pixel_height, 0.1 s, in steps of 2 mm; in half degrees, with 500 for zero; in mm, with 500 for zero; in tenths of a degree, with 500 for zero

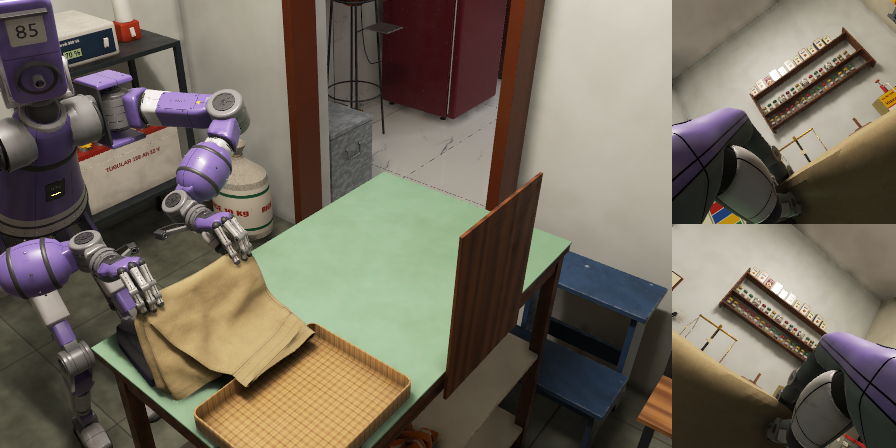R -365 802 974, 59 57 -57, 41 -82 -40, 3, tips 15 33 124, 21 51 126, 4 51 128, -13 47 122. L -225 802 1119, 59 58 -57, -41 82 40, 2, tips 15 -33 125, 22 -51 126, 2 -50 126, -13 -49 123. Base. Camera 1766, -1 54 84, 100 2 0

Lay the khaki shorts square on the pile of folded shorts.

R151304476500500500497t504535483i498477488m502485491r500500500 L233259476500500500498t505461482i496523488m503511493r500502499 B500500500
